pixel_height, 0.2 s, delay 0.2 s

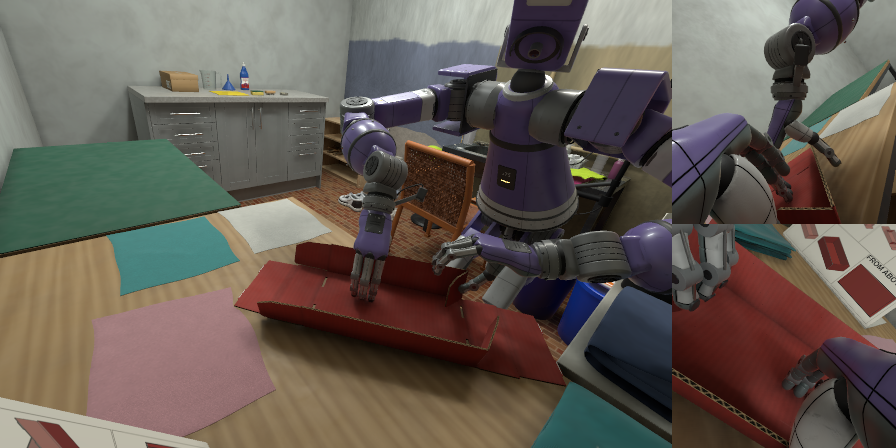R 107 386 510, 0 100 3, -24 3 -97, 84, tips 15 -3 124, 21 96 126, 4 97 126, -13 97 122. L 247 337 473, -57 81 14, 79 58 -20, 55, tips 13 -12 125, 21 -82 125, 4 -82 125, -12 -83 122. Base. Camera 406, 4 46 89, 100 -8 0

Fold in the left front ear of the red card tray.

R371279013503500499499t500501500i500500500m501497501r500500500 L444270069500500500499t501499500m500499500r500500500 B500500500
